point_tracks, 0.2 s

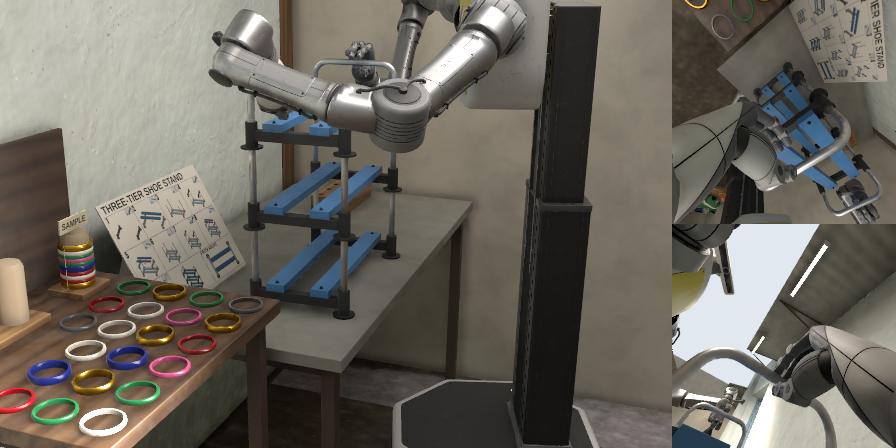R 52 -425 2239, -33 29 -90, -2 -95 -30, 10, tips 16 35 135, 26 61 135, 6 61 134, -12 46 60. L -106 -281 1804, 36 -17 92, 1 -98 -19, 29, tips 15 -28 134, 26 -73 135, 7 -73 135, -11 -43 72. Base. Camera 809, 0 -95 -31
0: (368.5, 55.4, 2.346)
1: (355.0, 66.2, 2.243)
2: (354.9, 54.8, 2.234)
3: (0.016, 0.035, 0.135)
4: (0.026, 0.061, 0.135)
5: (0.006, 0.061, 0.134)
6: (-0.012, 0.046, 0.060)
10: (259.8, 91.4, 1.694)
11: (284.8, 77.9, 1.800)
12: (284.9, 101.2, 1.809)
13: (0.015, -0.028, 0.134)
14: (0.026, -0.073, 0.135)
15: (0.007, -0.073, 0.135)
16: (-0.011, -0.043, 0.072)
base: (0.000, 0.000, 0.000)

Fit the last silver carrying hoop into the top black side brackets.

0: (368.4, 57.0, 2.347)
1: (354.9, 66.2, 2.242)
2: (354.8, 58.4, 2.236)
3: (0.012, 0.067, 0.122)
4: (0.022, 0.044, 0.127)
5: (0.006, 0.050, 0.129)
10: (260.0, 91.4, 1.694)
11: (284.9, 77.7, 1.800)
12: (285.0, 101.3, 1.809)
14: (0.026, -0.072, 0.135)
